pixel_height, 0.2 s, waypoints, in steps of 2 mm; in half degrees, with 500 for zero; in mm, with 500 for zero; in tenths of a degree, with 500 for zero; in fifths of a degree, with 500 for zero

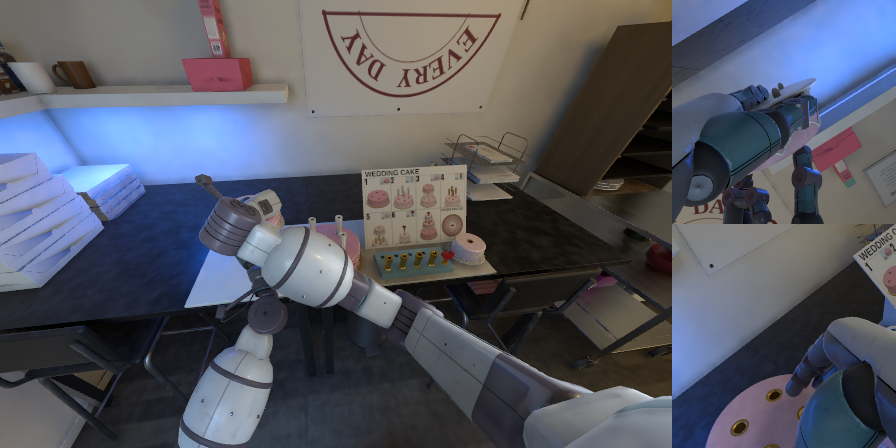R -245 359 540, -59 56 58, 71 2 70, 48, tips 21 12 154, 21 105 155, 9 55 93. L -241 355 481, -17 -88 44, 21 -47 -86, 61, tips 89 -108 107, 48 -181 113, 8 -198 114. Base. Head -18 37. Camera 1473, 0 61 79, 100 0 0

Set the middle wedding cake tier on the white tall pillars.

R260203565500502499502t498498500i500500500m500500500 L254213570503503501483t500501500i499508511m499507511 B500500500 E500500
